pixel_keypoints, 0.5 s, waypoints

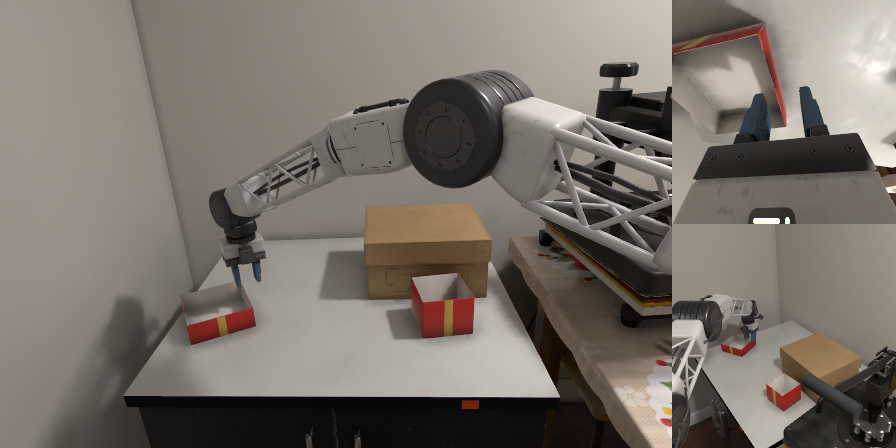R -219 131 1113, 7 93 37, 92 -20 34, 37. Camera 611, -7 -92 -37

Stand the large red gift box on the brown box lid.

R405548513401617513423607513
